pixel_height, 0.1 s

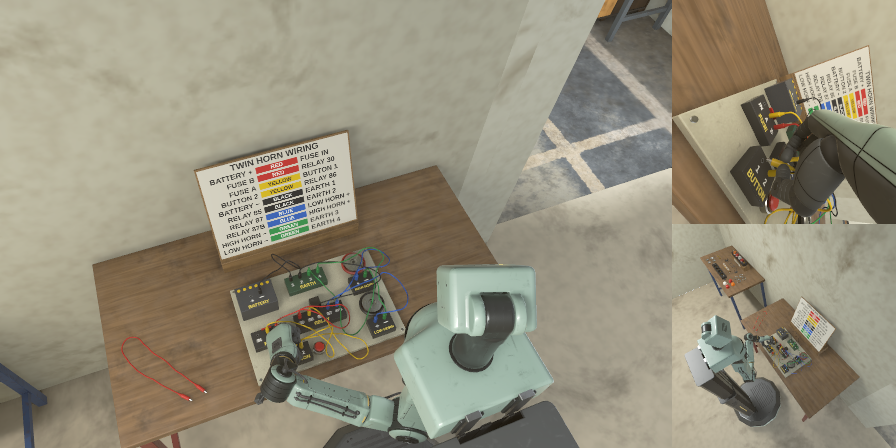R -72 1497 586, 45 84 32, -48 -7 87, 0, tips 23 42 129, 25 65 131, 8 54 76, -14 51 67. Base. Camera 1574, 2 83 56, 100 -3 0

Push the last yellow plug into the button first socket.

R295344075501500498501t501504498i501495497m500500500r500500500 B500500500
